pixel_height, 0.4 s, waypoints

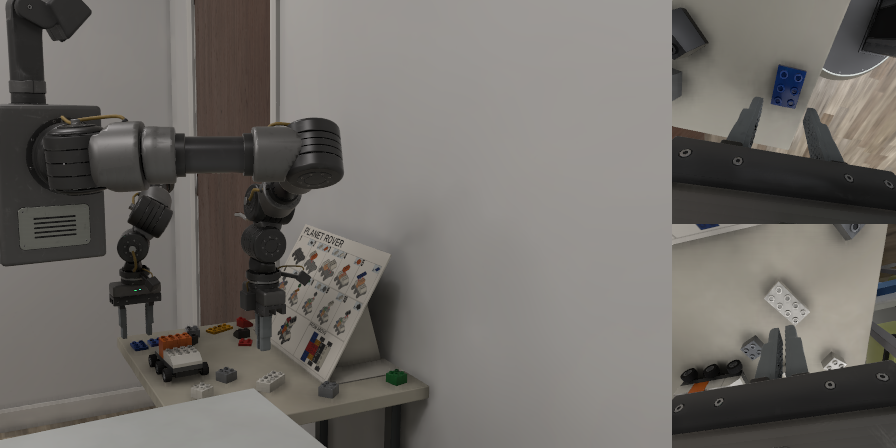R -141 479 1403, 0 100 0, 51 0 -86, 6. L -467 536 1647, 0 100 0, -87 0 -50, 48. Base. Camera 571, 0 16 99, 100 -1 0

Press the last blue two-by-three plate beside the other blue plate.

R263342091500500500502 L136339013 B500500500
